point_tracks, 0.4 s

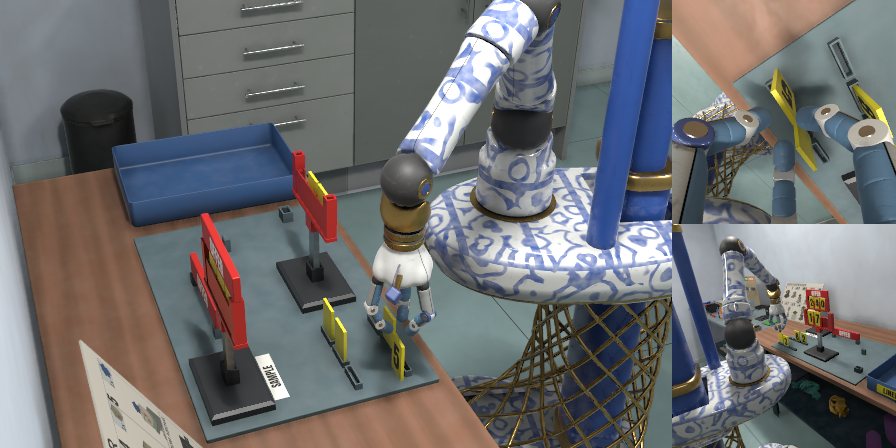R 99 151 1482, 0 84 54, -74 -36 57, 23, tips 0 -20 146, 17 10 147, -17 10 146. Base. Camera 1833, 0 -84 -54
0: (402.2, 256.6, 1.418)
1: (410.5, 327.0, 1.470)
2: (388.5, 315.3, 1.495)
3: (0.000, -0.020, 0.146)
4: (0.017, 0.010, 0.147)
5: (-0.017, 0.010, 0.146)
base: (0.000, 0.000, 0.000)

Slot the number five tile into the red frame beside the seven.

0: (401.8, 268.3, 1.429)
1: (408.3, 336.9, 1.483)
2: (389.8, 326.9, 1.504)
3: (0.000, -0.016, 0.146)
4: (0.013, 0.007, 0.147)
5: (-0.014, 0.008, 0.146)
